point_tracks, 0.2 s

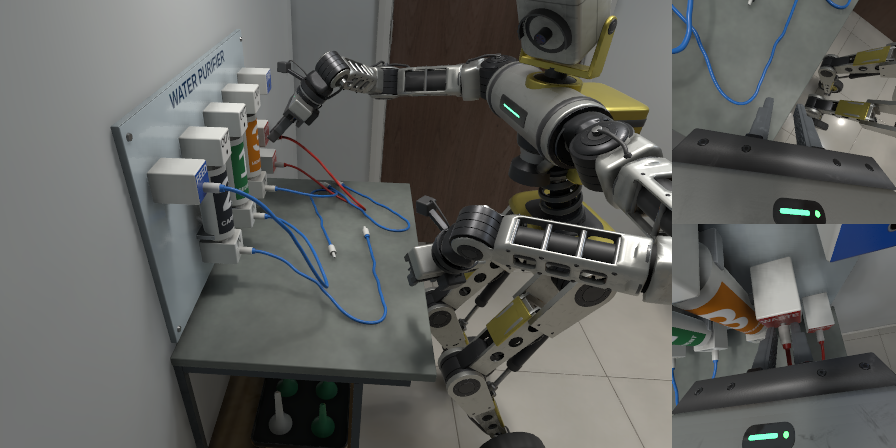R -147 -216 1082, -67 59 45, 6 -56 83, 20. L 155 94 800, -17 39 90, 96 -15 25, 30. Base. Camera 616, 1 -83 -55
0: (306.0, 97.3, 1.029)
1: (272.2, 136.3, 1.066)
2: (275.2, 129.7, 1.099)
10: (449.6, 253.7, 0.691)
11: (435.0, 273.5, 0.806)
12: (409.5, 278.6, 0.794)
base: (0.000, 0.000, 0.000)

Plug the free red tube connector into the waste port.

0: (306.0, 97.4, 1.029)
1: (272.0, 137.1, 1.063)
2: (275.5, 129.1, 1.103)
10: (449.6, 253.7, 0.691)
11: (434.9, 273.5, 0.806)
12: (409.5, 278.6, 0.794)
